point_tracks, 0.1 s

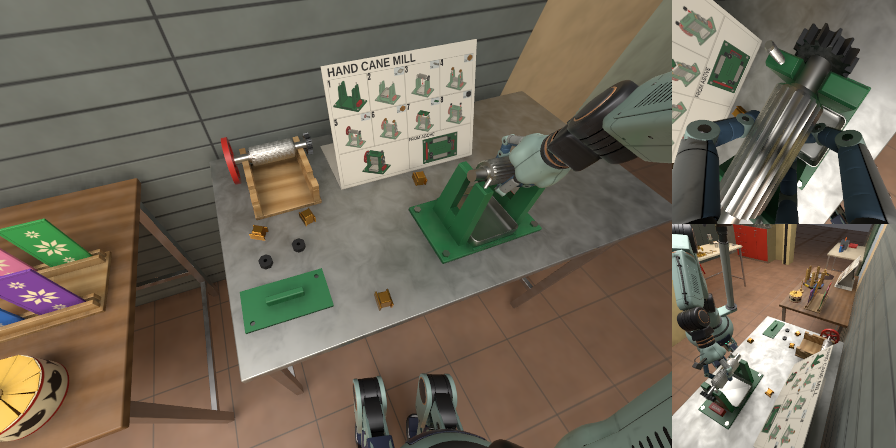R 358 -103 598, 5 8 100, 28 96 -9, 34, tips 0 -35 145, 10 19 141, -11 15 141. Base. Camera 593, 0 -57 -82
0: (544.8, 156.3, 0.479)
1: (501.6, 161.9, 0.601)
2: (510.3, 186.3, 0.596)
3: (0.000, -0.035, 0.145)
4: (0.010, 0.019, 0.141)
5: (-0.011, 0.015, 0.141)
base: (0.000, 0.000, 0.000)

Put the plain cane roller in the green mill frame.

0: (536.2, 168.5, 0.499)
1: (497.7, 176.1, 0.620)
2: (502.8, 190.5, 0.617)
3: (0.000, -0.006, 0.133)
4: (0.000, -0.005, 0.129)
5: (0.001, -0.004, 0.130)
